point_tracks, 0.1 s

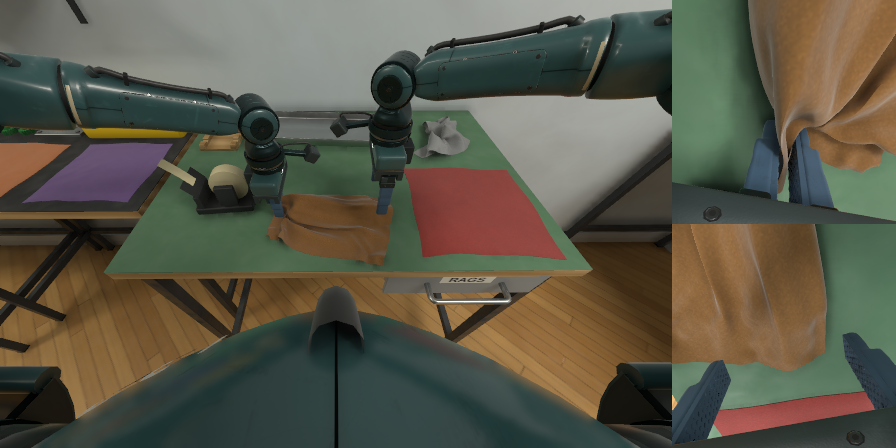R 90 -68 499, 1 64 76, 0 -76 64, 89. L -128 -34 543, 0 63 78, -1 78 -63, 9. Base. Head 0 50. Camera 1227, 0 -64 -77
0: (386.9, 137.3, 0.408)
1: (381.4, 209.5, 0.464)
2: (375.3, 173.6, 0.535)
10: (266.8, 164.3, 0.449)
11: (277.4, 212.7, 0.534)
12: (279.4, 203.2, 0.552)
base: (0.000, 0.000, 0.000)
head: (0.001, 0.872)

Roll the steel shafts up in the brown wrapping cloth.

0: (386.8, 137.3, 0.408)
1: (381.3, 209.4, 0.464)
2: (375.2, 173.6, 0.535)
10: (266.8, 164.5, 0.453)
11: (277.5, 211.9, 0.538)
12: (279.2, 203.9, 0.554)
head: (0.003, 0.872)
